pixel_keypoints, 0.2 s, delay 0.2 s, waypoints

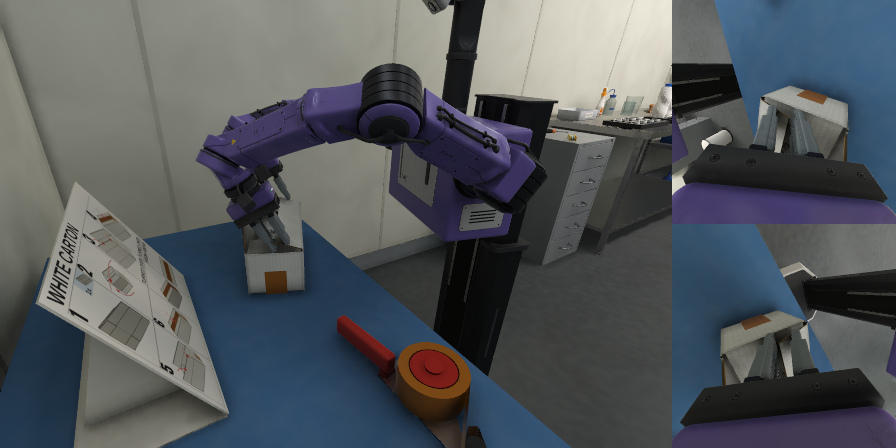R -155 -75 981, 45 79 43, 89 -45 -9, 22. L -124 37 740, 45 79 42, -89 46 9, 22. Base. Camera 473, 1 -91 -42

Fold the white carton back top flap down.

R426396492442456492455445492 L412453498437527497451516498 B500500500
